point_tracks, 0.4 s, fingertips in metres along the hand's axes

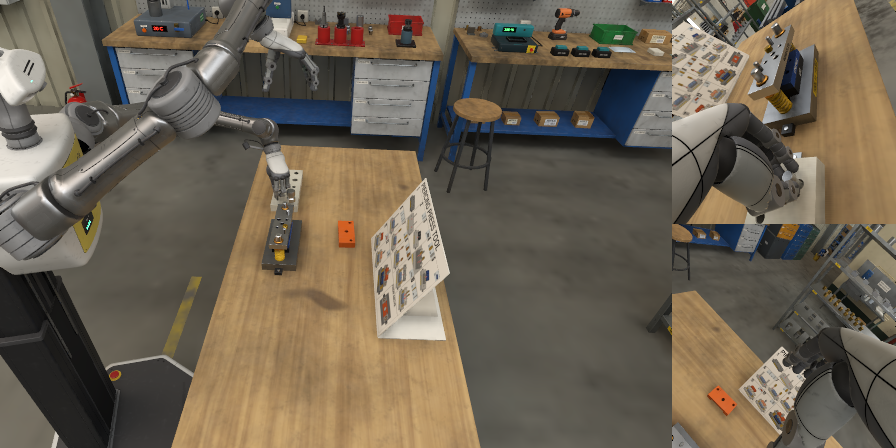R -123 -363 1171, -4 78 63, 97 -12 21, 104, tips 9 -10 133, 25 112 135, 7 113 135, -11 113 131. L -220 -118 1674, -3 78 63, -48 -57 67, 7, tips 16 -38 134, 26 -62 136, 7 -61 136, -11 -44 71. Base. Camera 1031, 3 -78 -63
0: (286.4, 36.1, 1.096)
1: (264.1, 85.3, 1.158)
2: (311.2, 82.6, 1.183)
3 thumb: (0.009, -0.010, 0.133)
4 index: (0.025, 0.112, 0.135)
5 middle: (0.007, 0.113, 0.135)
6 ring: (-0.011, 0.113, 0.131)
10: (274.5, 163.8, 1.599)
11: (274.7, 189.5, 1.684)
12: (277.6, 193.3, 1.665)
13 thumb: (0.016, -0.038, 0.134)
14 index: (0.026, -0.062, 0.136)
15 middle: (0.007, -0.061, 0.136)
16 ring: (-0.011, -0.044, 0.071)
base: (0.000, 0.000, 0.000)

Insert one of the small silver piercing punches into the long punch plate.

0: (286.5, 36.2, 1.096)
1: (264.1, 85.3, 1.158)
2: (311.2, 82.6, 1.184)
10: (274.4, 162.1, 1.594)
11: (275.1, 188.5, 1.676)
12: (277.2, 191.3, 1.663)
13 thumb: (0.017, -0.050, 0.131)
14 index: (0.025, -0.055, 0.133)
15 middle: (0.007, -0.055, 0.132)
16 ring: (-0.011, -0.044, 0.066)
